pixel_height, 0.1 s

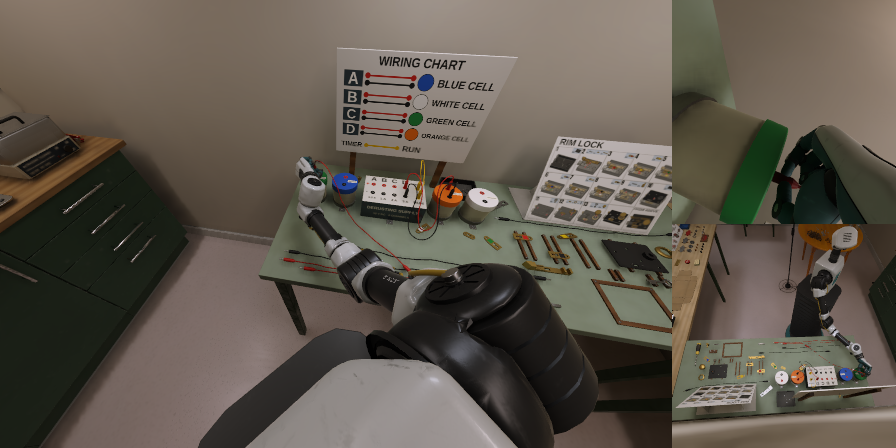R -74 532 723, 47 30 83, -87 -4 50, 0, tips 16 37 106, 19 56 109, 7 45 62, -10 43 56, -22 42 50. Base. Head -38 50. Camera 658, 0 77 64, 100 0 0

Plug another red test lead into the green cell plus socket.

R316171110499500499500t504518487i504481486m500500500r500499500l500500500 B500500500
